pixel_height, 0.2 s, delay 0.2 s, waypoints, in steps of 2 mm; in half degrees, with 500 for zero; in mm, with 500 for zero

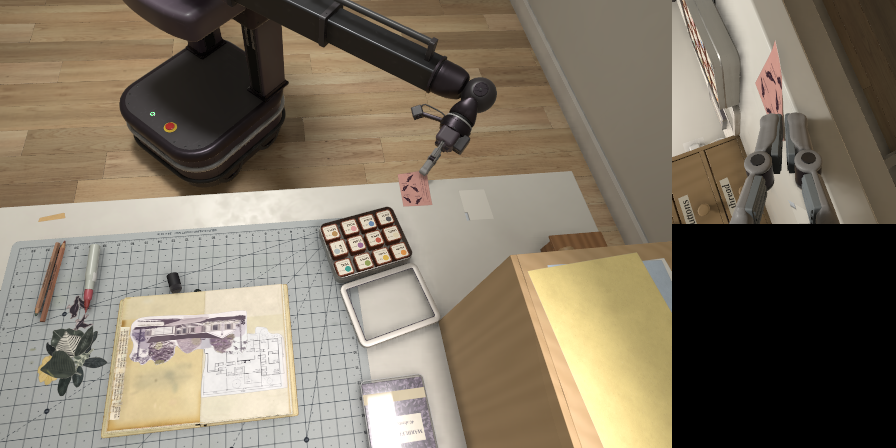R 240 740 526, -55 47 -69, 29 88 37, 1. Camera 1518, 6 88 46, 100 -6 0

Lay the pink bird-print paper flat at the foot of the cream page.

R426164399500499500499
